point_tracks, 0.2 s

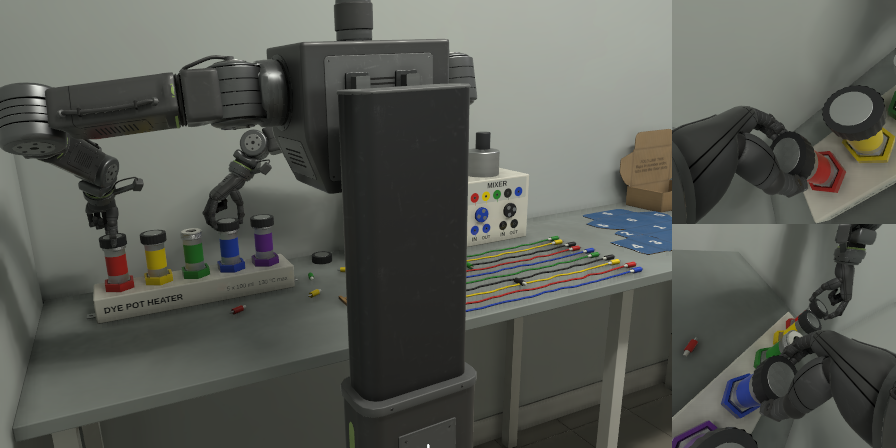R -268 -5 1367, 6 96 28, -88 19 -44, 52, tips 13 8 105, 21 72 105, 6 73 105, -8 34 52, -17 34 47. L -511 33 1270, 5 97 25, 41 21 -89, 52, tips 13 -8 105, 20 -73 106, 5 -73 105, -8 -34 52, -18 -33 47. Base. Camera 528, -4 -96 -27
0: (220.7, 173.0, 1.332)
1: (240.4, 218.2, 1.383)
2: (212.0, 223.6, 1.350)
3: (0.013, 0.008, 0.105)
4: (0.021, 0.072, 0.105)
5: (0.006, 0.073, 0.105)
6: (-0.008, 0.034, 0.052)
7: (-0.017, 0.034, 0.047)
10: (103.9, 185.7, 1.241)
11: (112.8, 241.0, 1.238)
12: (111.1, 233.8, 1.303)
13: (0.013, -0.008, 0.105)
14: (0.020, -0.073, 0.106)
15: (0.005, -0.073, 0.105)
16: (-0.008, -0.034, 0.052)
17: (-0.018, -0.033, 0.047)
base: (0.000, 0.000, 0.000)

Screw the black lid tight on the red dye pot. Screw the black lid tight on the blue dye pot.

0: (221.0, 173.3, 1.333)
1: (238.1, 220.6, 1.366)
2: (214.7, 222.1, 1.364)
3: (0.014, 0.025, 0.103)
4: (0.019, 0.062, 0.105)
5: (0.005, 0.063, 0.104)
6: (-0.008, 0.034, 0.051)
7: (-0.017, 0.034, 0.045)
10: (103.8, 186.2, 1.241)
11: (106.0, 241.3, 1.243)
12: (116.6, 234.4, 1.299)
13: (0.013, -0.025, 0.103)
14: (0.019, -0.063, 0.105)
15: (0.005, -0.063, 0.103)
16: (-0.008, -0.034, 0.050)
17: (-0.018, -0.033, 0.045)
